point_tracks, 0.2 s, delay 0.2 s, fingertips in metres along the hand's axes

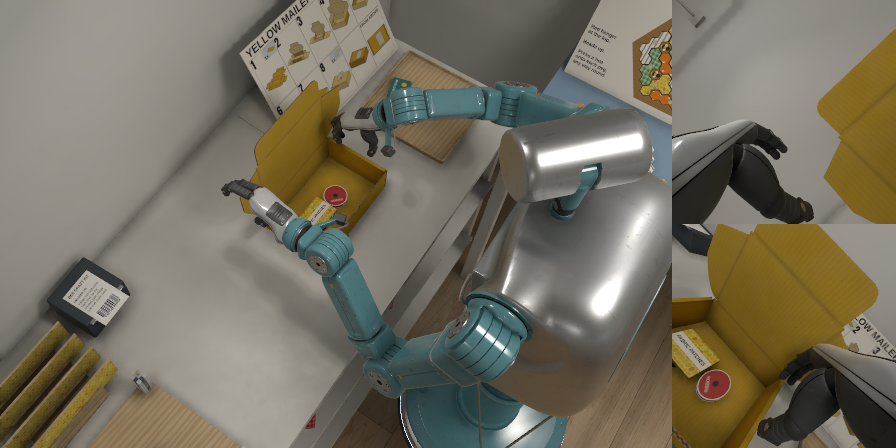R 43 -178 1727, -2 46 89, -88 -43 21, 62, tips 15 9 125, 21 85 125, 4 87 125. L -177 -38 1508, -59 -3 81, 57 69 44, 73, tips 15 -3 124, 21 -91 126, 4 -91 125. Base. Camera 2365, 1 -47 -88
0: (356.5, 112.1, 1.620)
1: (370.7, 151.3, 1.718)
2: (338.3, 136.3, 1.735)
3 thumb: (0.015, 0.009, 0.125)
4 index: (0.021, 0.085, 0.125)
5 middle: (0.004, 0.087, 0.125)
10: (277.0, 204.4, 1.411)
11: (259.4, 220.3, 1.529)
12: (229.8, 186.8, 1.488)
13 thumb: (0.015, -0.003, 0.124)
14 index: (0.021, -0.091, 0.126)
15 middle: (0.004, -0.091, 0.125)
base: (0.000, 0.000, 0.000)

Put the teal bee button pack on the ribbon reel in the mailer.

0: (386.6, 71.9, 1.675)
1: (397.7, 110.1, 1.775)
2: (368.3, 99.8, 1.788)
3 thumb: (0.015, 0.017, 0.125)
4 index: (0.021, 0.080, 0.125)
5 middle: (0.004, 0.083, 0.125)
10: (277.0, 204.2, 1.411)
11: (259.3, 220.1, 1.529)
12: (229.8, 186.7, 1.488)
14 index: (0.021, -0.091, 0.125)
